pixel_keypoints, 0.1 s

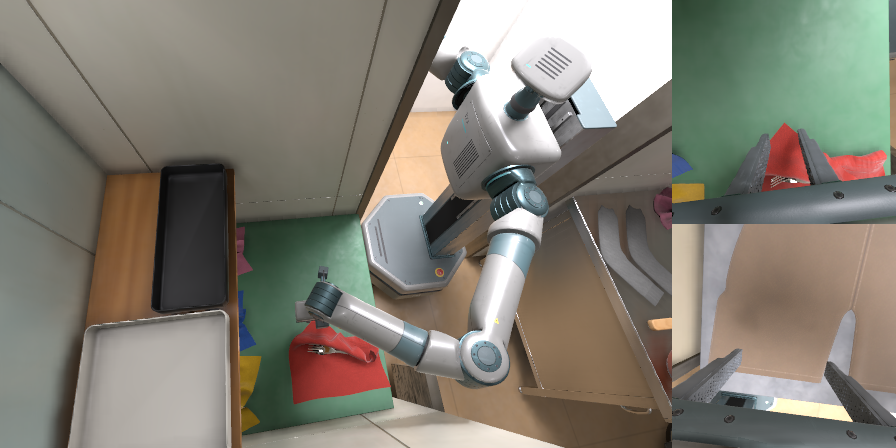R -13 -372 1173, -11 40 91, -14 -91 38, 128. L -55 275 971, -11 40 91, 98 -8 16, 43. Base. Camera 1850, 12 -40 -91

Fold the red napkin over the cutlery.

R499305500498368500493319500 L484636521491642518471646519 B500500500
